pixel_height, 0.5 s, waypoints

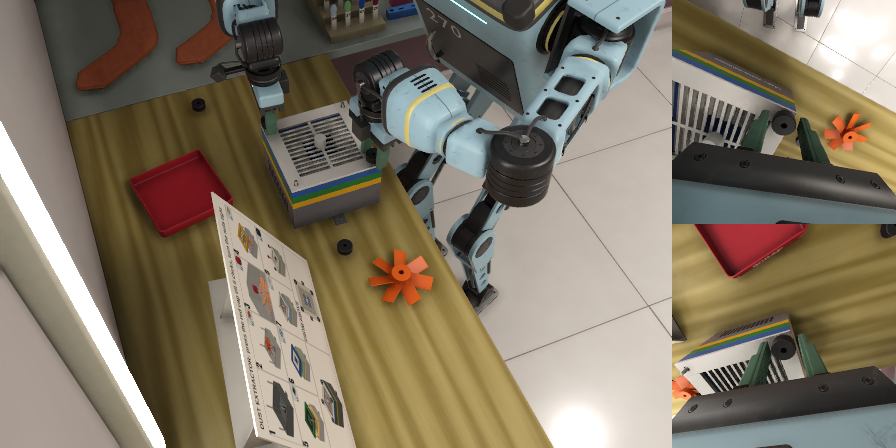R -134 1098 1056, 0 100 0, -30 -1 95, 40. L 76 1097 965, 0 100 1, 56 1 -83, 40. Base. Camera 1240, 0 81 59, 100 0 0

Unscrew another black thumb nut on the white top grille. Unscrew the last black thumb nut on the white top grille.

R267120142500534500460 L373154142499534500460 B500500500
